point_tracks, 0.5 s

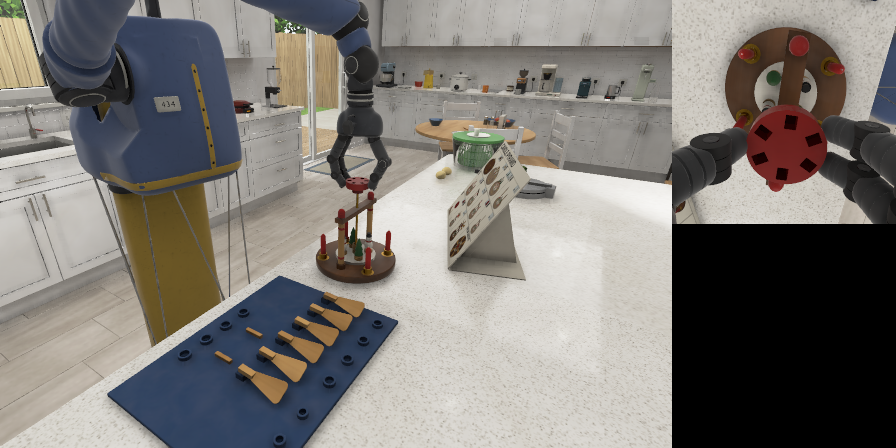R 56 -110 944, 0 91 42, -89 -19 42, 52, tips 0 -37 176, 15 37 178, -15 37 178. Base. Camera 530, 0 -91 -42
0: (358.7, 129.8, 0.894)
1: (371.0, 180.8, 0.929)
2: (344.6, 176.6, 0.959)
3: (0.000, -0.037, 0.176)
4: (0.015, 0.037, 0.178)
5: (-0.015, 0.037, 0.178)
base: (0.000, 0.000, 0.000)

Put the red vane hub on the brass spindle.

0: (358.5, 132.6, 0.897)
1: (368.0, 183.0, 0.935)
2: (347.0, 179.6, 0.959)
3: (0.000, -0.033, 0.175)
4: (0.015, 0.034, 0.177)
5: (-0.015, 0.034, 0.177)
